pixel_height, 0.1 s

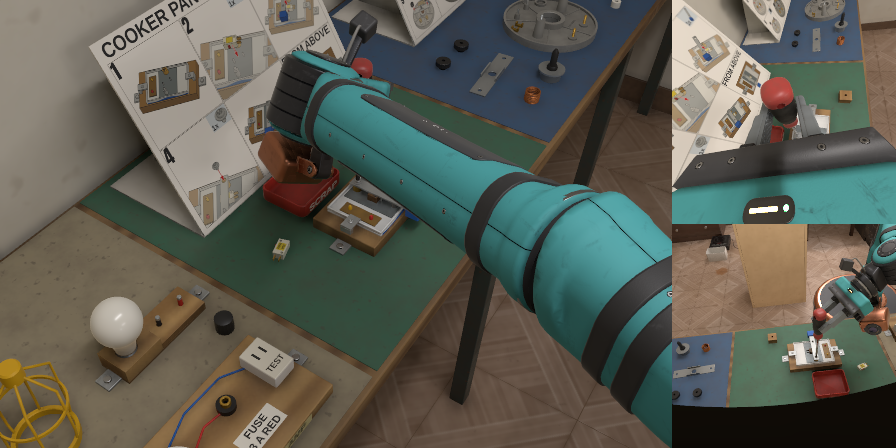R 29 586 812, 23 54 81, 96 1 -29, 33. Camera 788, 0 72 70, 100 0 0

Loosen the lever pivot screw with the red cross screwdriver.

R358094198499478499468
